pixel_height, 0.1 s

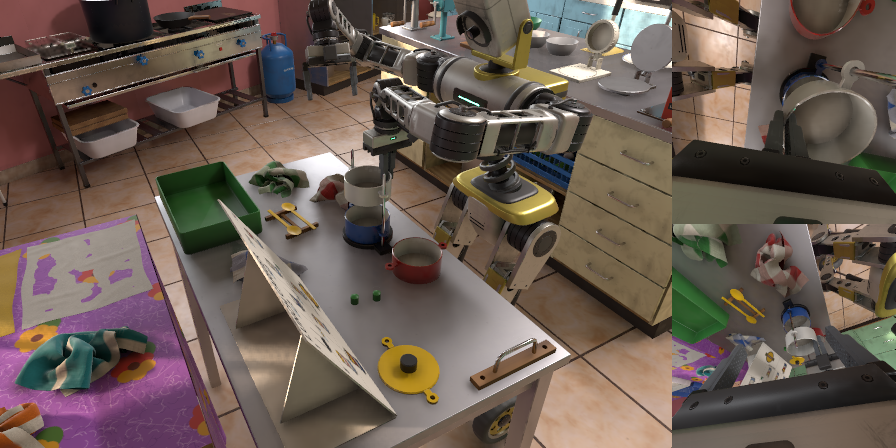R -25 449 1295, 9 91 -41, 98 0 22, 110. L 106 593 1102, 0 100 0, -88 0 -47, 5. Base. Camera 757, -2 56 83, 100 4 0

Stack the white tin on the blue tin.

R331092309 L386181143500500500495 B500500500
